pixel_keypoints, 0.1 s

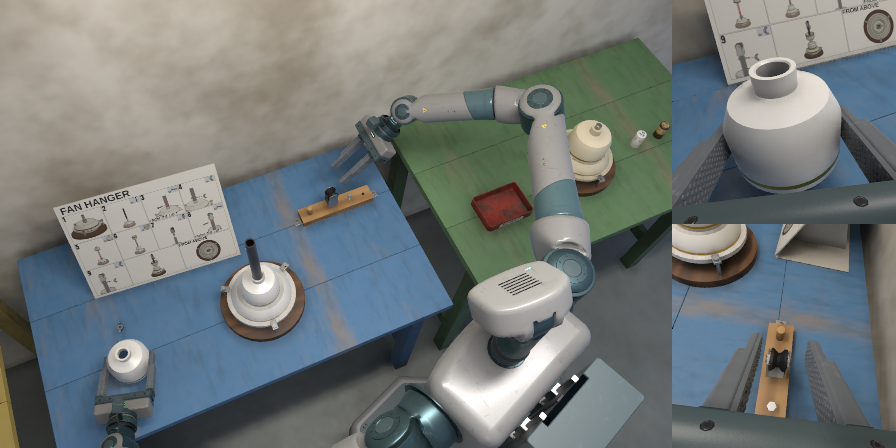R 13 -146 1754, -66 58 47, -40 -80 44, 45. L -532 350 1618, -15 -65 74, 99 -13 9, 102. Base. Camera 1655, 2 -48 -88

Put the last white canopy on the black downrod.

R533380500508434500499408500 L286756483313691483269700484 B500500500
